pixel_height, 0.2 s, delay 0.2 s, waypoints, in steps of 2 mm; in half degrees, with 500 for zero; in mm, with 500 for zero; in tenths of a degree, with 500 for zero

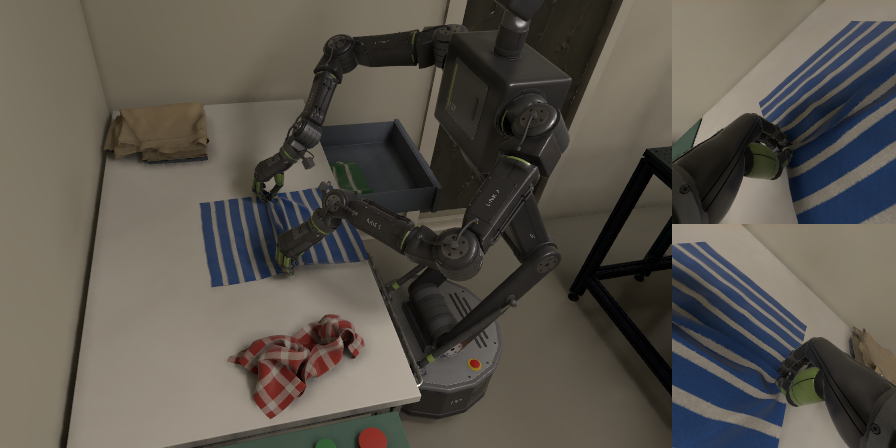R -132 944 1161, -3 100 -1, -96 -3 -28, 0, tips 16 45 121, 20 59 125, 4 58 124, -13 54 122, -28 55 109. L -51 943 906, -3 100 0, 98 3 22, 0, tips 20 -50 120, 23 -62 126, 4 -50 122, -13 -53 122, -28 -55 110. Base. Camera 1759, 4 66 75, 100 -6 0

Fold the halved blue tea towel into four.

R269188423501500500500t505534478i500475488m501488495r500500500l500501500 L291254423499499499500t502470480i496528488m500505498r500501500l500501500 B500500500
